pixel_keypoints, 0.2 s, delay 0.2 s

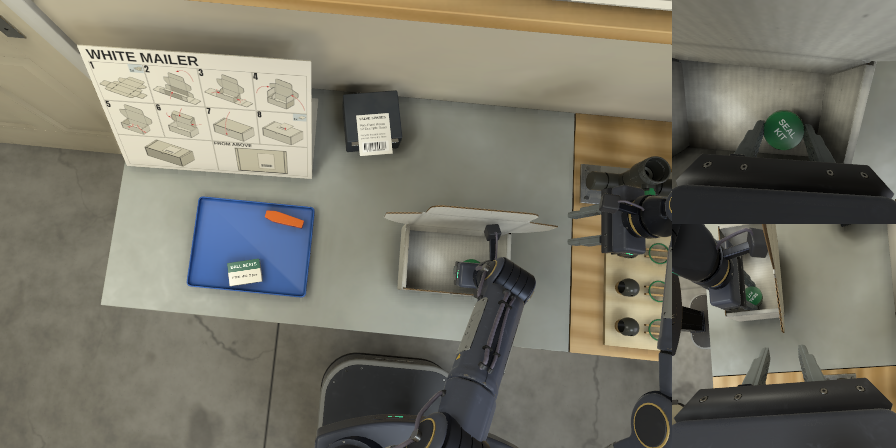R 449 8 910, -35 14 93, 10 -98 18, 40. L 293 104 1049, 1 2 100, 100 9 -1, 55. Base. Camera 1078, 0 -15 -99

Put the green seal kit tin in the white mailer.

R797491500738529500738482500 L651579504654574503614568503 B500500500
